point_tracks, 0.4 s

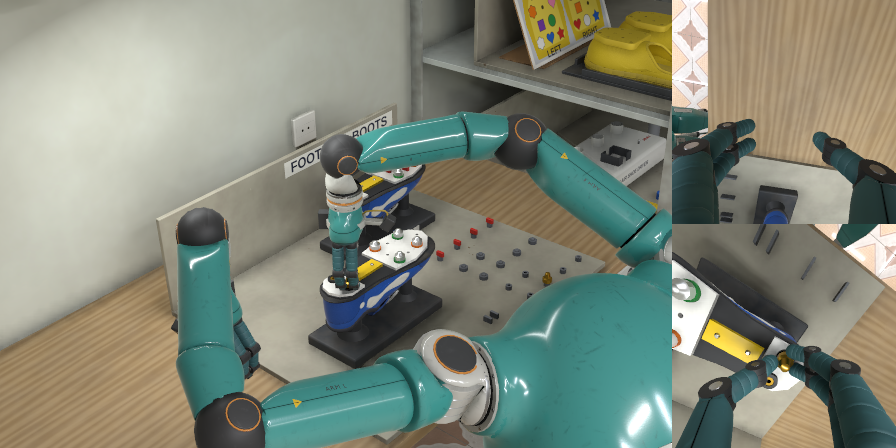R 24 93 1639, 6 86 51, -15 51 -85, 9, tips 0 -15 145, 12 10 146, -12 12 147. L -172 214 1441, 6 86 51, -81 -25 52, 62, tips 0 40 145, 12 -39 146, -12 -39 147. Base. Camera 1076, -5 -86 -50
0: (345.0, 217.2, 1.578)
1: (349.8, 272.4, 1.651)
2: (347.5, 281.8, 1.627)
3: (0.000, -0.015, 0.145)
4: (0.012, 0.010, 0.146)
5: (-0.012, 0.012, 0.147)
10: (211.7, 299.0, 1.380)
11: (201.5, 354.7, 1.462)
12: (242.2, 372.6, 1.419)
13: (0.000, 0.040, 0.145)
14: (0.012, -0.039, 0.146)
15: (-0.012, -0.039, 0.147)
base: (0.000, 0.000, 0.000)

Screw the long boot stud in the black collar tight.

0: (345.5, 216.8, 1.577)
1: (353.7, 274.8, 1.643)
2: (344.6, 279.1, 1.632)
3: (0.000, -0.009, 0.142)
4: (0.012, 0.007, 0.144)
5: (-0.012, 0.004, 0.144)
10: (211.6, 299.1, 1.380)
11: (201.3, 354.7, 1.462)
12: (242.3, 372.8, 1.419)
13: (0.000, 0.041, 0.145)
